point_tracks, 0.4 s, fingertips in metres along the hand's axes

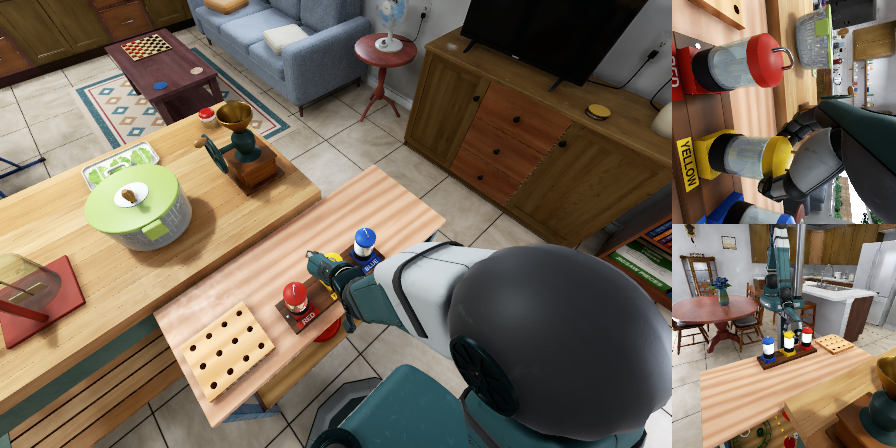R -12 103 731, 23 -1 97, -91 -36 21, 52, tips 15 13 124, 24 80 125, 7 81 125. Base. Head 50 57. Camera 805, 0 -54 -84
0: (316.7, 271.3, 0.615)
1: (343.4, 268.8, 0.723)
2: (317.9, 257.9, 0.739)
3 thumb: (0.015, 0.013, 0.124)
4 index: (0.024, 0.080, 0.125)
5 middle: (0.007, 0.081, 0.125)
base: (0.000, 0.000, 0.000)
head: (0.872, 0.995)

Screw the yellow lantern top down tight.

0: (325.0, 243.8, 0.626)
1: (336.7, 270.2, 0.721)
2: (325.2, 254.5, 0.743)
3 thumb: (0.017, 0.040, 0.119)
4 index: (0.023, 0.066, 0.123)
5 middle: (0.006, 0.067, 0.122)
